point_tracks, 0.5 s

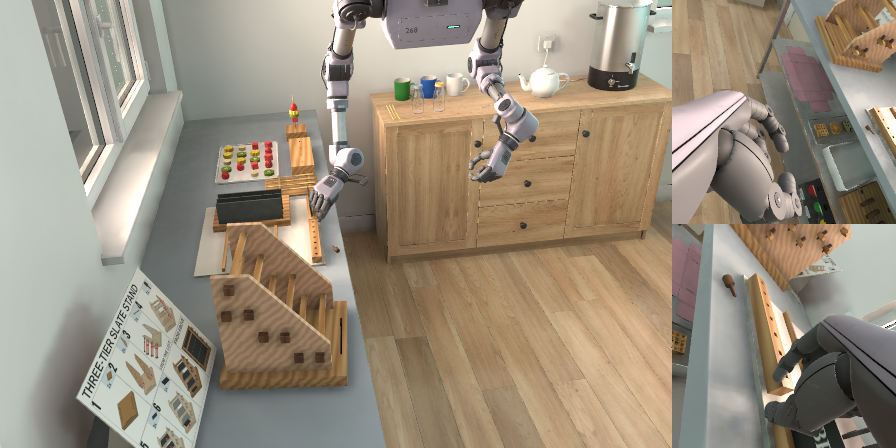R -52 -26 2151, -37 86 35, -40 20 -89, 11, tips 15 28 125, 22 64 125, 5 43 74, -11 40 66, -27 38 60. L 417 -158 2003, -75 38 55, 3 -81 59, 11, tips 15 -28 108, 22 -65 109, 5 -44 74, -11 -40 66, -27 -38 59. Base. Camera 1083, -6 -86 -50
0: (332.7, 183.8, 2.108)
1: (321.5, 214.5, 2.164)
2: (317.6, 216.2, 2.137)
3: (0.015, 0.028, 0.125)
4: (0.022, 0.064, 0.125)
5: (0.005, 0.043, 0.074)
6: (-0.011, 0.040, 0.066)
7: (-0.027, 0.038, 0.060)
10: (502.5, 155.9, 1.937)
11: (467.9, 168.8, 2.012)
12: (468.8, 176.3, 1.994)
13: (0.015, -0.028, 0.108)
14: (0.022, -0.065, 0.109)
15: (0.005, -0.044, 0.074)
16: (-0.011, -0.040, 0.066)
17: (-0.027, -0.038, 0.059)
base: (0.000, 0.000, 0.000)

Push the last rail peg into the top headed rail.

0: (333.6, 179.2, 2.100)
1: (322.2, 210.1, 2.156)
2: (318.2, 211.7, 2.128)
4: (0.022, 0.065, 0.126)
7: (-0.027, 0.038, 0.059)
10: (502.2, 155.8, 1.937)
11: (467.7, 168.9, 2.012)
12: (468.6, 176.3, 1.994)
14: (0.022, -0.064, 0.109)
16: (-0.011, -0.040, 0.065)
17: (-0.027, -0.037, 0.058)
